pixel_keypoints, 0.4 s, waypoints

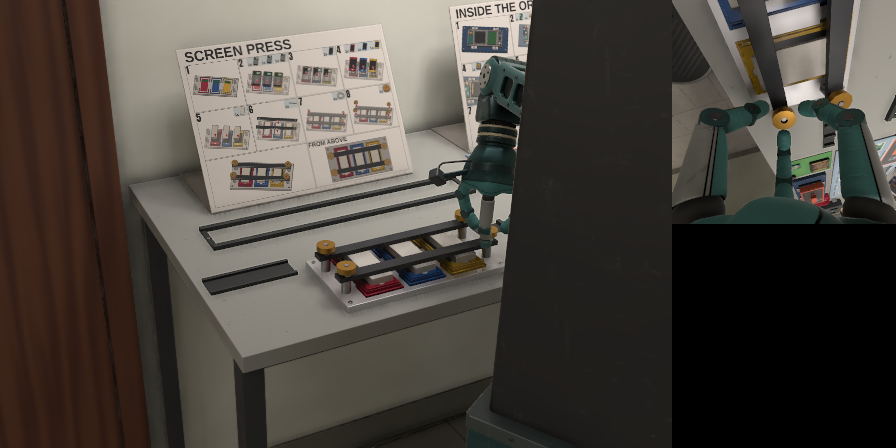R 246 7 1440, 4 79 61, 28 -60 75, 40, tips 0 -29 153, 24 14 152, -24 14 152. Base. Camera 1596, 1 -89 -46

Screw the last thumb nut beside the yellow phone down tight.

R665412502663521501638488500t500500500i500500500m500500500 B500500500
